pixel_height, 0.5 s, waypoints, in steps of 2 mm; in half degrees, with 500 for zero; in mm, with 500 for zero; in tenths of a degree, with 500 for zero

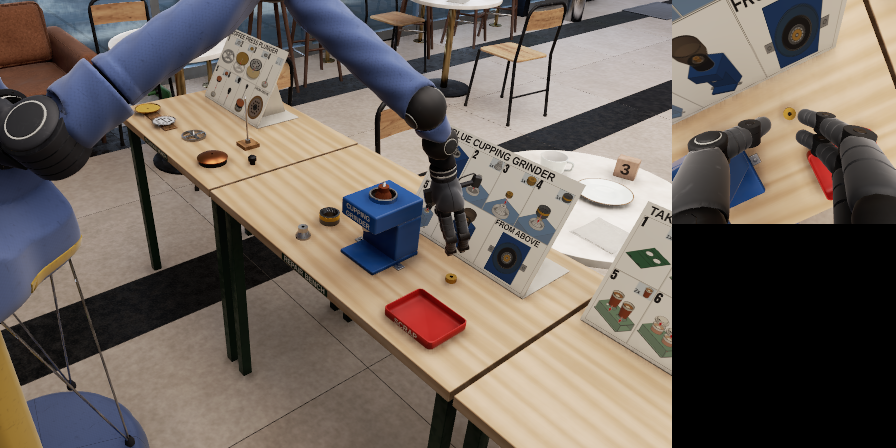R 293 786 1180, 22 97 3, 15 0 -99, 34, tips 0 -29 177, 15 27 179, -15 28 178. Base. Camera 1683, 1 53 84, 100 -2 0

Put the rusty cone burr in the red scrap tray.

R413180510499485495499t500500500i500501500m500500500 B500500500
